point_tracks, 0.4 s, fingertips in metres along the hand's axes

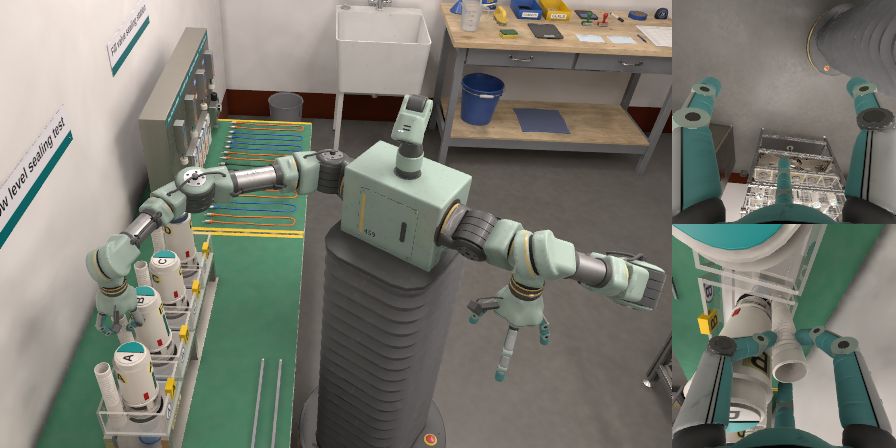R -524 248 1478, -12 69 71, -96 -28 10, 25, tips 0 -17 144, 18 12 145, -18 13 144. L 338 237 1196, -5 78 63, -64 -51 58, 142, tips 0 82 147, 71 -41 147, -71 -41 147. Base. Camera 1447, 5 -78 -63
0: (114.9, 294.2, 1.393)
1: (130.0, 326.6, 1.476)
2: (113.1, 321.3, 1.480)
3 thumb: (0.000, -0.017, 0.144)
4 index: (0.018, 0.012, 0.145)
5 middle: (-0.018, 0.013, 0.144)
10: (519.7, 300.2, 1.121)
11: (473.6, 318.0, 1.243)
12: (539.2, 368.7, 1.149)
13 thumb: (0.000, 0.082, 0.147)
14 index: (0.071, -0.041, 0.147)
15 middle: (-0.071, -0.041, 0.147)
base: (0.000, 0.000, 0.000)

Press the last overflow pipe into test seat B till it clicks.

0: (119.5, 291.9, 1.401)
1: (135.4, 326.3, 1.481)
2: (113.3, 319.0, 1.486)
3 thumb: (0.000, 0.021, 0.113)
4 index: (-0.028, -0.016, 0.094)
5 middle: (0.027, -0.016, 0.095)
10: (518.1, 301.0, 1.119)
11: (472.2, 318.7, 1.241)
12: (537.8, 369.5, 1.148)
